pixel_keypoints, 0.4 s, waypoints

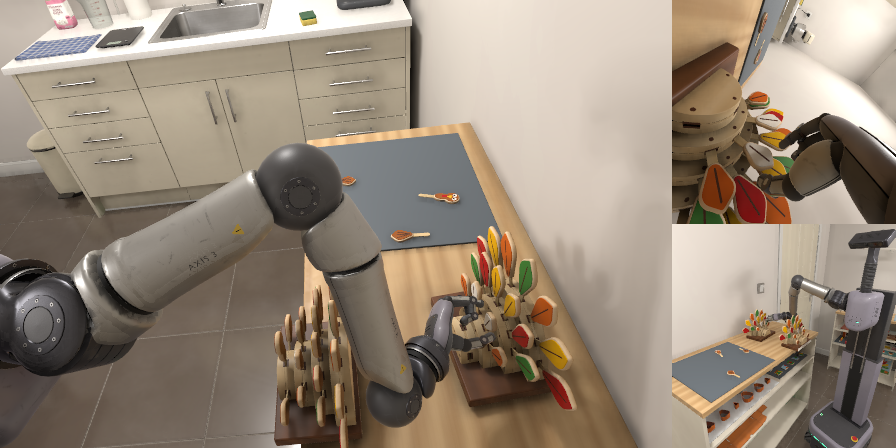R 221 145 679, 95 2 31, -16 -84 52, 25, tips 13 14 104, 12 65 105, 6 37 62, -9 34 55. Base. Camera 712, -11 -74 -67

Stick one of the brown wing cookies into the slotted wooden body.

R563577450643598452633553458t500498500i500502500m500500500r500500500 B500500500
